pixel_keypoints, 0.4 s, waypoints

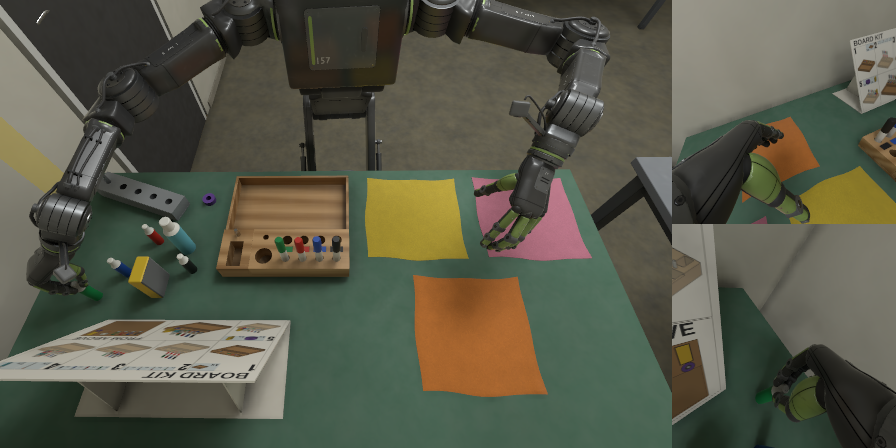R -567 134 723, 0 52 86, -92 34 -21, 6, tips 16 35 124, 24 55 125, 6 57 125, -9 41 58, -21 40 52. L 290 -14 649, -44 43 79, 8 -85 51, 96, tips 15 12 123, 21 -106 124, 4 -106 125, -13 -107 122, -28 -104 102. Base. Camera 760, -2 -51 -86

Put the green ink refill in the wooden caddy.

R173536422227573433218578434t500506498i499497499m500496499r499501499l500500500 L702440500 B500500500
